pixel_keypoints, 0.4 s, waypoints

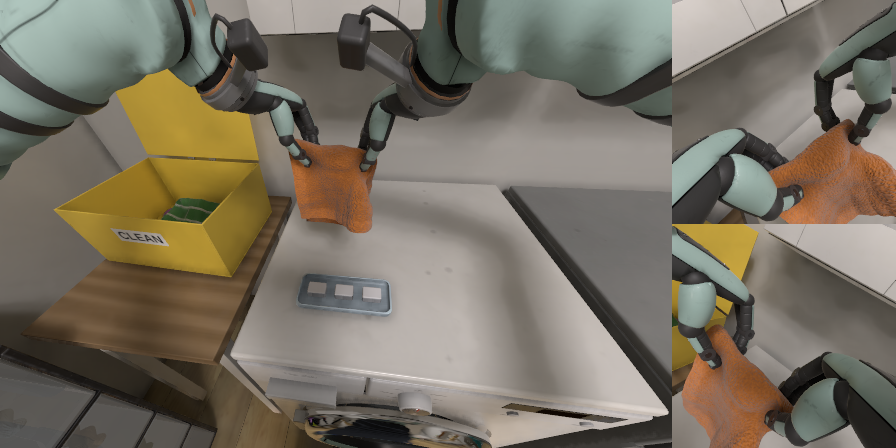R 40 -86 309, -28 68 68, 3 -70 72, 7, tips 14 32 103, 17 52 105, 4 52 105. L -41 -95 323, 33 75 57, -35 66 -66, 6, tips 15 -33 103, 18 -52 105, 4 -51 104. Base. Head 6 24. Camera 469, -3 -75 -66

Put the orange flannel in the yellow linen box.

R578253498534411507532401490t501514494i500489496m500495498 L433255496471405504476395492t500487495i499511496m499505498 B498533502 E500500
